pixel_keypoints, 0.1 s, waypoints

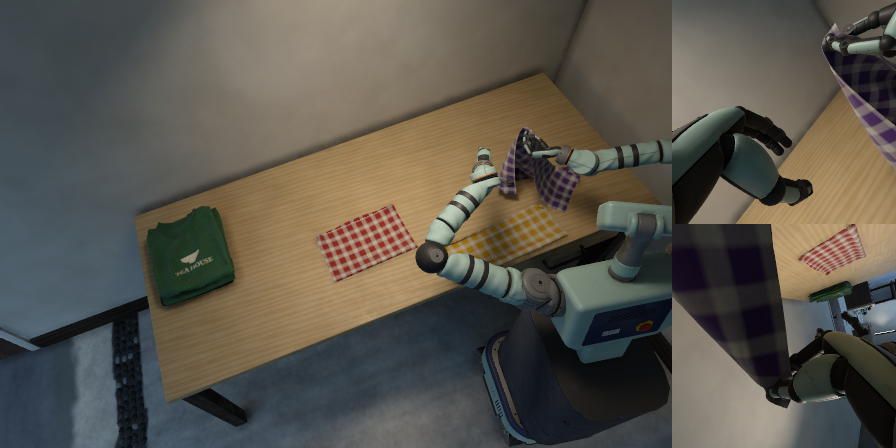R 637 -298 1580, -43 -88 21, -83 48 28, 0, tips 12 36 105, 18 41 105, 2 42 107. L 490 -200 1586, 21 15 97, -1 99 -15, 40, tips 13 -13 104, 18 -66 105, 4 -66 105. Base. Camera 2394, -9 -50 -86

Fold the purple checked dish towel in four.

R712402489694356494688360491t505533482i497480490m502486491 L646400505643428505643402504t500501500i500499500m500500500 B501499500
